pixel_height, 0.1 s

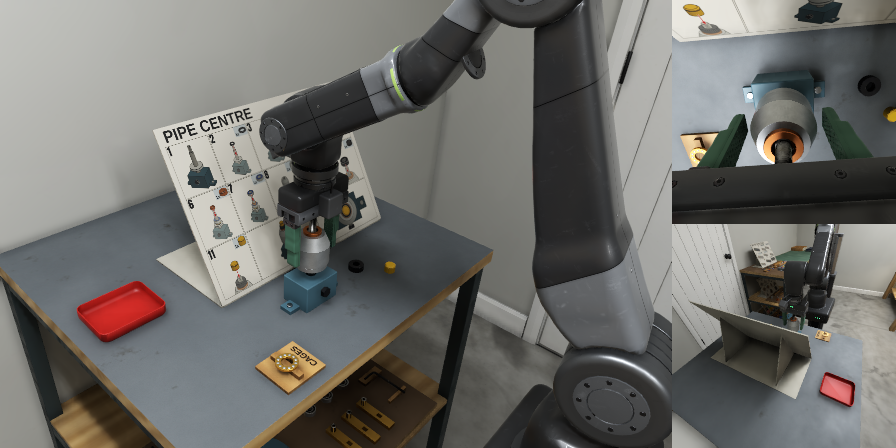R -12 498 755, 0 100 0, 66 0 75, 73. Base. Camera 598, 3 51 86, 100 -5 0

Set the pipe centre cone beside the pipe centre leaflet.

R311247100500500500460 B500500500
